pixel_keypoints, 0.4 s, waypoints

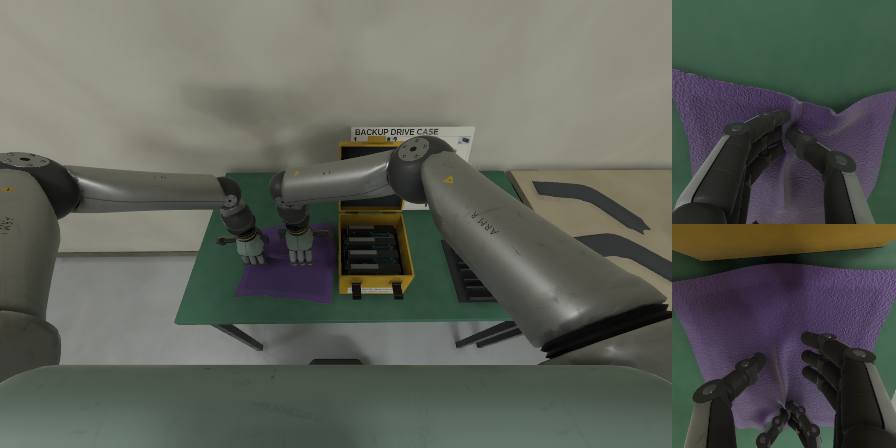R -103 91 786, 0 56 83, 2 83 -56, 40, tips 0 -30 145, 23 28 147, 0 28 147, -23 28 147. L -254 112 814, 0 57 82, 0 -82 57, 4, tips 0 12 145, 23 -2 146, 0 -9 147, -23 -4 146. Base. Head 0 55. Camera 1553, 0 -57 -82

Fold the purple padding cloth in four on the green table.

R462511500468526504467555497t500500500i500500500m500499500r500500500 L413520503423546499423551506t500487494i500505497m500508497r500504498 B500500500
